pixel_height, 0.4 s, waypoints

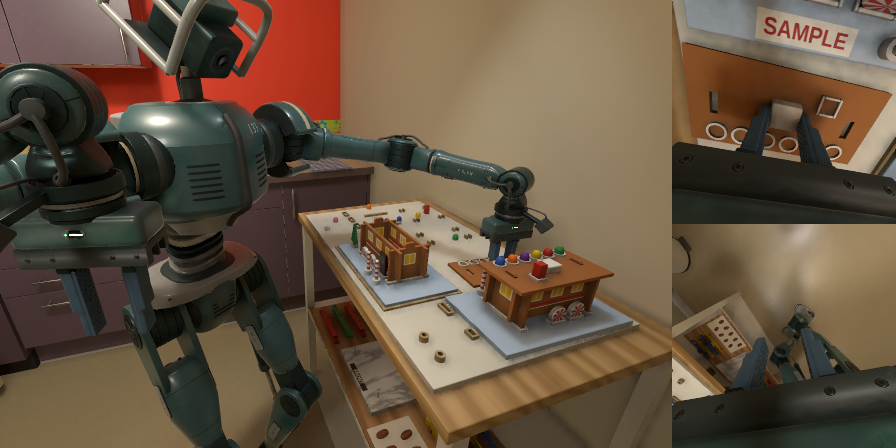R -225 223 286, 0 100 0, -100 0 -7, 40. L 405 413 742, 0 100 0, -97 0 -26, 32. Base. Camera 446, 0 38 92, 100 0 0

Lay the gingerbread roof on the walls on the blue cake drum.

R119318223500500500500 L500254055500502500496 B500500500
